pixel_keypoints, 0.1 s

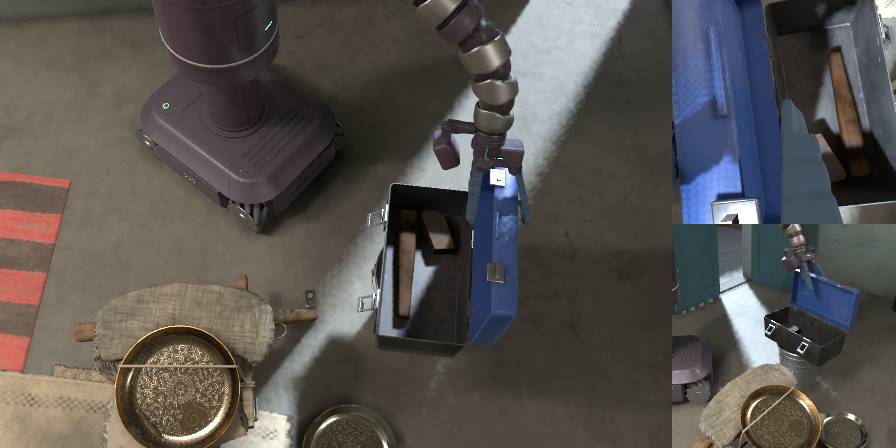R 302 -17 1577, -5 83 56, -99 -10 6, 99. Camera 1938, 1 -45 -89

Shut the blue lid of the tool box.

R636414491648491496596479490
